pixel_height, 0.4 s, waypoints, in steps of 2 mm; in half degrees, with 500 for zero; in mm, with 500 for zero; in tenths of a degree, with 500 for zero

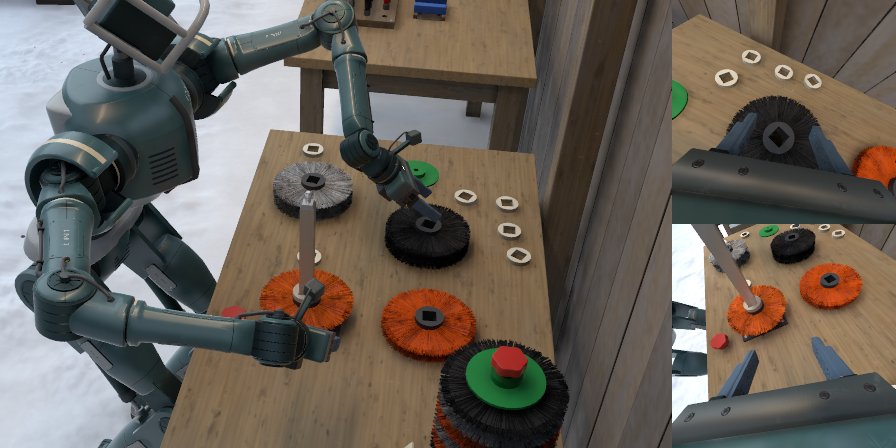R -8 1037 1026, 23 67 71, 95 1 -32, 74. L 227 1077 1456, 73 68 10, 14 -1 -99, 74. Base. Camera 1932, 2 62 79, 100 -3 0

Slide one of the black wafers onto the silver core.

L428217408500500500500 B500500500
